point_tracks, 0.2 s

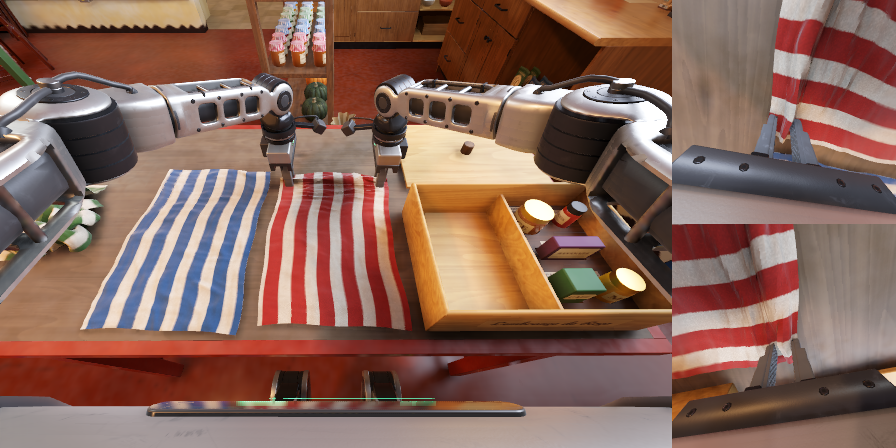R 109 -112 624, 0 58 82, 0 -82 58, 20. L -118 -117 627, 0 58 82, 1 82 -58, 20. Base. Head 0 54. Camera 1255, 0 -58 -81
0: (386.2, 137.5, 0.526)
1: (379.0, 184.3, 0.612)
2: (377.4, 172.9, 0.635)
10: (279.8, 135.7, 0.530)
11: (287.7, 182.5, 0.616)
12: (289.3, 171.3, 0.639)
base: (0.000, 0.000, 0.000)
head: (0.000, 0.948)

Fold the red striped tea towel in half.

0: (386.3, 138.7, 0.525)
1: (378.9, 184.8, 0.612)
2: (377.6, 174.7, 0.633)
10: (279.8, 137.1, 0.530)
11: (287.7, 183.3, 0.617)
12: (289.2, 173.3, 0.638)
head: (0.001, 0.946)
